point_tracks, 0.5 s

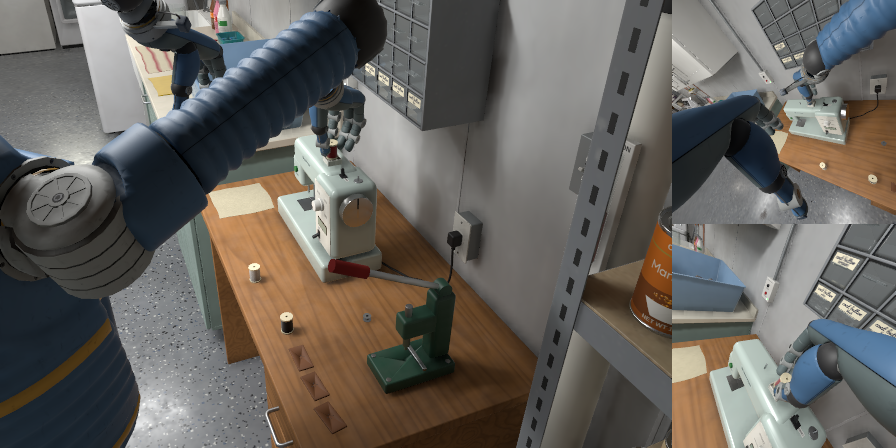R -15 -212 1551, -5 73 69, 48 -58 65, 20, tips 26 51 198, 37 96 200, 7 97 200, -22 91 193. L -279 -231 1254, 0 84 54, -39 50 -78, 154, tips 26 17 196, 37 -167 198, 7 -168 200, -22 -169 194. Camera 991, 0 -84 -54
0: (331.3, 100.9, 1.468)
1: (325.3, 144.9, 1.538)
2: (332.8, 137.3, 1.564)
3: (0.026, 0.051, 0.198)
4: (0.037, 0.096, 0.200)
5: (0.007, 0.097, 0.200)
6: (-0.022, 0.091, 0.193)
10: (194.2, 55.4, 1.190)
11: (176.8, 127.8, 1.187)
12: (223.7, 98.5, 1.322)
13: (0.026, 0.017, 0.196)
14: (0.037, -0.167, 0.198)
15: (0.007, -0.168, 0.200)
16: (-0.022, -0.169, 0.194)

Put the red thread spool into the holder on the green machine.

0: (331.2, 101.4, 1.469)
1: (326.7, 143.9, 1.543)
2: (331.4, 139.1, 1.559)
3: (0.027, 0.061, 0.196)
4: (0.037, 0.091, 0.198)
5: (0.008, 0.094, 0.199)
10: (194.2, 55.3, 1.190)
11: (176.8, 127.8, 1.187)
12: (223.7, 98.4, 1.322)
